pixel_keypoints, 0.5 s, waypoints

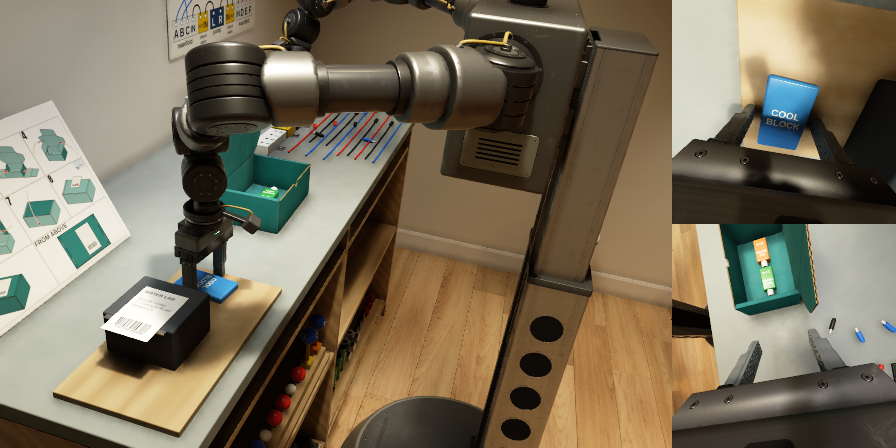R -126 -285 1540, -19 98 2, -96 -19 20, 66. L -234 102 1108, -9 88 47, -39 40 -83, 78. Base. Camera 663, 8 -88 -47

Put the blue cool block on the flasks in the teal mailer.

R458258500 L368496500357599509380569492 B500500500
